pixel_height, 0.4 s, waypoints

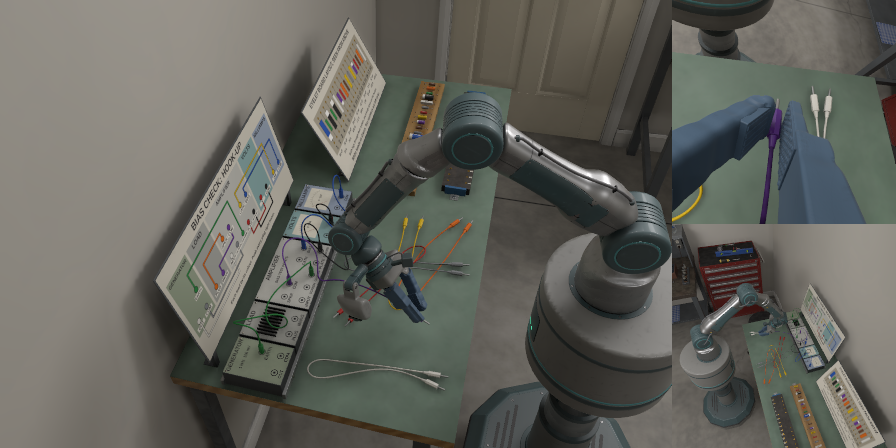R 122 1224 850, 58 71 -40, -50 -7 -86, 10. Base. Camera 1328, -4 73 68, 100 5 0

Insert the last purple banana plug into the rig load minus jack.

R379304142532489546490 B500500500
